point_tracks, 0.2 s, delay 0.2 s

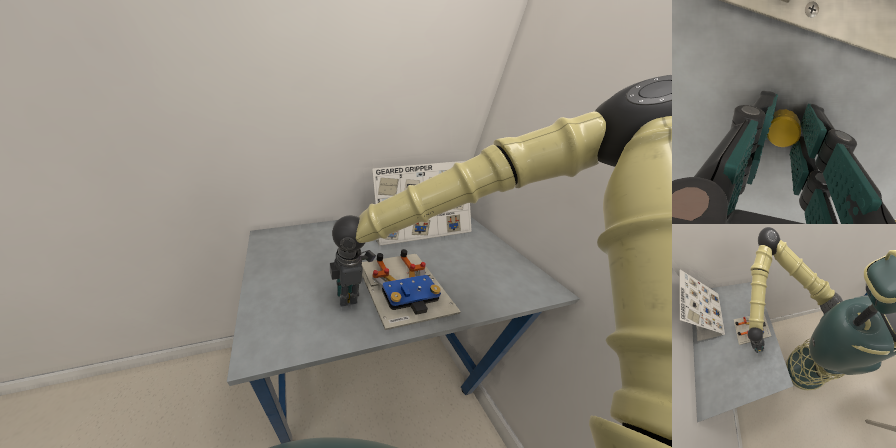R 33 212 670, 0 82 57, 22 55 -80, 24. Base. Camera 577, 0 -82 -57
0: (347.5, 265.3, 0.602)
1: (344.2, 288.1, 0.688)
2: (348.1, 300.1, 0.653)
base: (0.000, 0.000, 0.000)

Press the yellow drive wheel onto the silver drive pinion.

0: (347.2, 264.5, 0.601)
1: (345.0, 290.7, 0.677)
2: (346.8, 296.1, 0.661)
